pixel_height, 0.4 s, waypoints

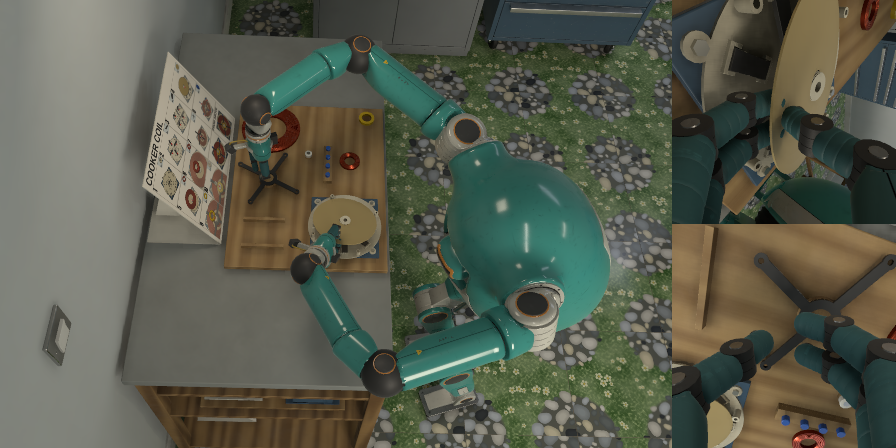R -131 1426 1003, 0 100 -1, -34 1 94, 13, tips 0 -16 145, 12 15 147, -12 14 147. L 63 1479 836, 30 64 70, 25 -77 59, 0, tips 0 7 144, 12 -8 147, -12 -7 147. Base. Camera 1552, 4 86 51, 100 -4 0

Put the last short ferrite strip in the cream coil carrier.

R260169126500500500499t500500500i500500500m500500500 L334239067500500500500t500488494i500508497m500512495 B500500500
